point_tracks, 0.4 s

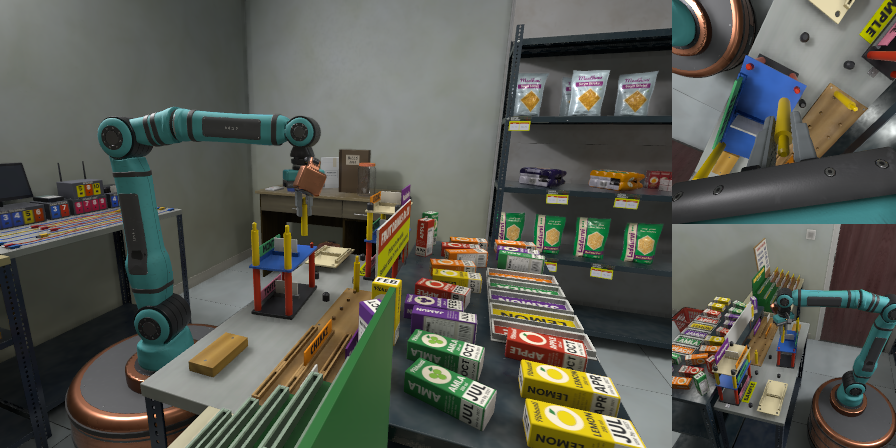R -92 -35 1050, -1 97 24, 91 -9 40, 17. Base. Camera 458, 1 -97 -24
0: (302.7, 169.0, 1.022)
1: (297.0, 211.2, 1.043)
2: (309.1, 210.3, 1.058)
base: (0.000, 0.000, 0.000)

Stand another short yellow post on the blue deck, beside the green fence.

0: (281.9, 171.2, 1.059)
1: (279.5, 211.6, 1.083)
2: (285.9, 211.1, 1.092)
